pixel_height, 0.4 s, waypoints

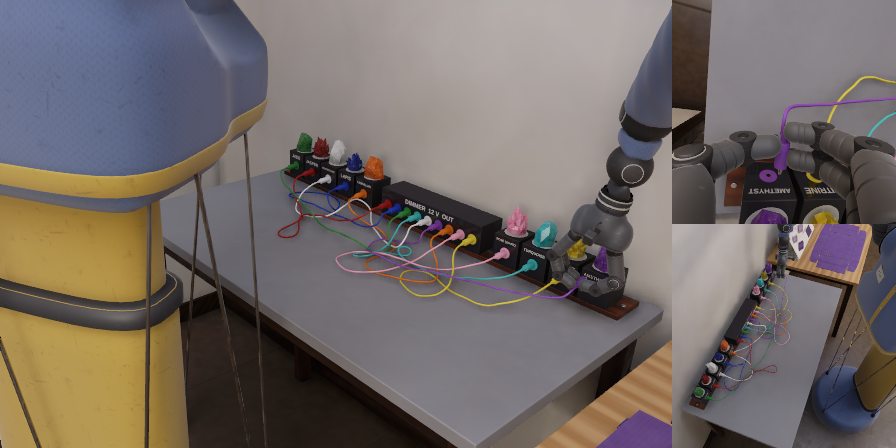R 481 646 1177, -16 98 12, -74 -20 65, 2, tips 0 -14 158, 15 9 160, -15 13 160. Base. Camera 723, 1 41 91, 100 -2 0

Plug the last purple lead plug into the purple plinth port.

R580298043500506499498t500520486i500482489m500481489 B500500499
